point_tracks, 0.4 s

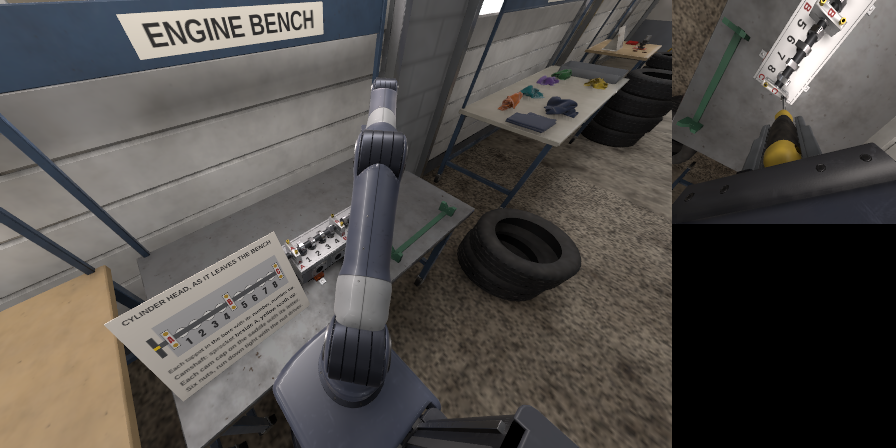R 139 -235 820, 0 67 74, -100 4 -4, 32. Base. Head -40 48. Camera 778, 0 -67 -74
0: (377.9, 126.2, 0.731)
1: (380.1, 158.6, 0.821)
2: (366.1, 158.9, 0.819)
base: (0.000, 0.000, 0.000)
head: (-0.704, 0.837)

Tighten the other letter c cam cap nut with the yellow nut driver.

0: (377.9, 126.3, 0.730)
1: (381.9, 158.5, 0.821)
2: (364.4, 159.0, 0.818)
head: (-0.701, 0.837)
